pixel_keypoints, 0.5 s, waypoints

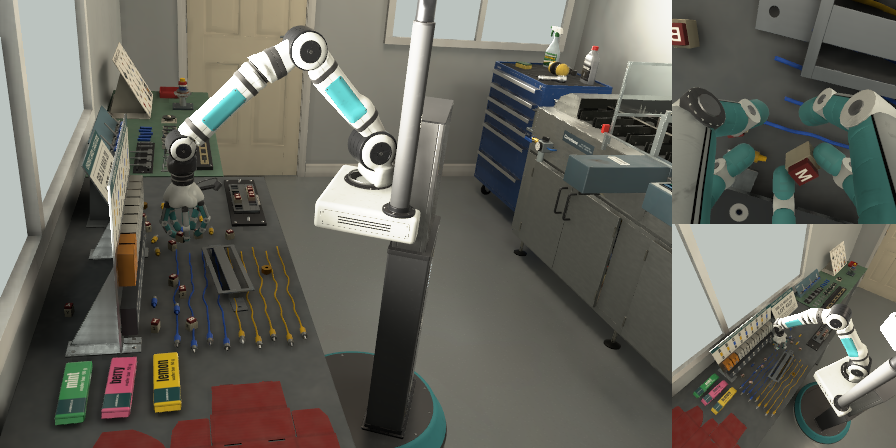R -415 18 1766, -6 87 48, -36 43 -83, 48, tips 0 -32 147, 30 -10 146, 19 25 147, -19 26 146, -30 -10 146. Base. Camera 883, 8 -90 -42

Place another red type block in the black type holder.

R366424565378478550359482572t500500500i500500500m498500500r501500499l500500500 B500500500
